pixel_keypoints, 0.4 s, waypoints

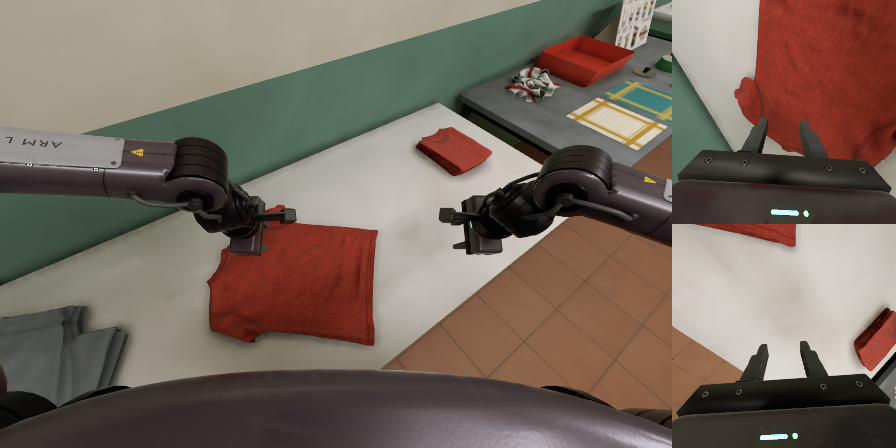R 286 24 595, 0 22 98, 1 -98 22, 45. L -171 30 590, 0 26 97, -1 97 -26, 45. Base. Head 0 54. Camera 638, 0 -58 -81

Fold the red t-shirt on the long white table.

R567457646557509597557480612 L409429714421486655426452672 B500500500 E500499
